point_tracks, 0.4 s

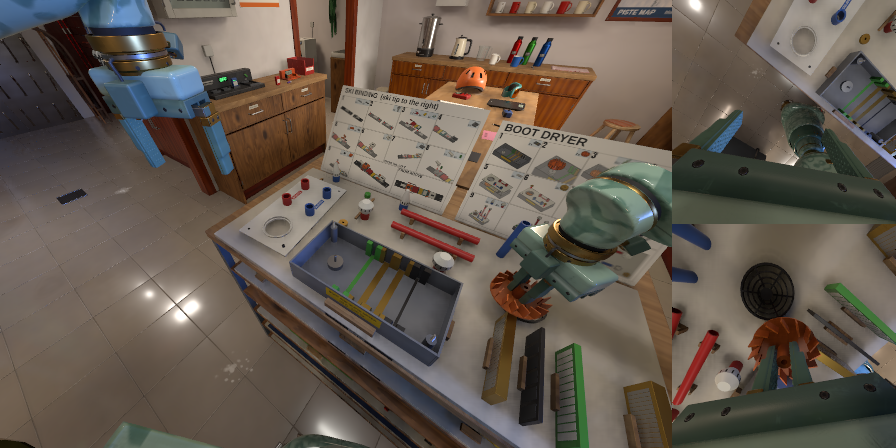R 343 124 413, 0 72 69, 24 67 -70, 17. L -227 -97 346, 0 72 70, 99 12 -12, 110. Base. Camera 492, 0 -72 -70
0: (567.0, 248.4, 0.331)
1: (512.9, 281.9, 0.426)
2: (529.4, 299.5, 0.401)
10: (142.0, 66.8, 0.263)
11: (227.4, 163.9, 0.338)
12: (151.3, 156.7, 0.354)
base: (0.000, 0.000, 0.000)

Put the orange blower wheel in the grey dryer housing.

0: (491.4, 231.6, 0.356)
1: (457.6, 270.4, 0.445)
2: (465.8, 278.3, 0.432)
10: (141.8, 66.9, 0.263)
11: (227.2, 163.9, 0.338)
12: (151.2, 156.8, 0.355)
